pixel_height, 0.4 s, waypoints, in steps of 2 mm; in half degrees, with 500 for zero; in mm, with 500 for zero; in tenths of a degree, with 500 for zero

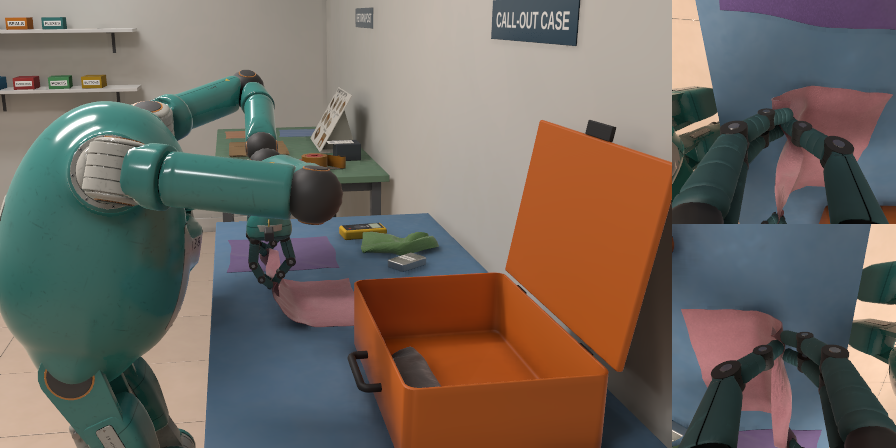R -136 519 1431, 1 100 -1, -99 1 -14, 0, tips 0 -9 145, 12 4 146, -12 4 146. L -166 519 1646, 1 100 0, 99 -1 15, 0, tips 0 5 144, 12 1 142, -12 -6 147. Base. Camera 1419, 0 27 96, 100 1 0

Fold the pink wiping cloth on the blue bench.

R272278450500500500501t500520489i500485492m500485492 L267247449500500500501t500482489i500506497m500517492 B500500500
